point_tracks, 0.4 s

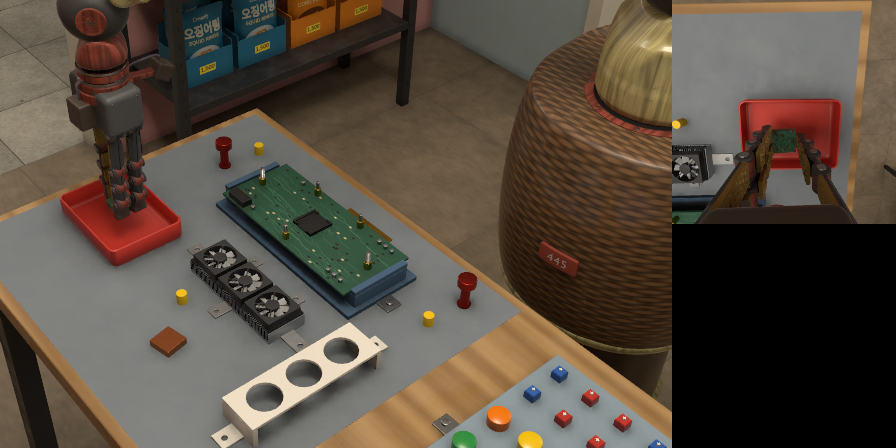R -290 -41 1318, -3 76 65, -66 -50 56, 31. Camera 885, 3 -77 -64
0: (108.5, 117.8, 1.241)
1: (129.4, 201.6, 1.304)
2: (108.9, 183.2, 1.332)

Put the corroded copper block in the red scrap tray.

0: (110.2, 139.5, 1.264)
1: (128.5, 218.8, 1.330)
2: (112.5, 204.2, 1.352)
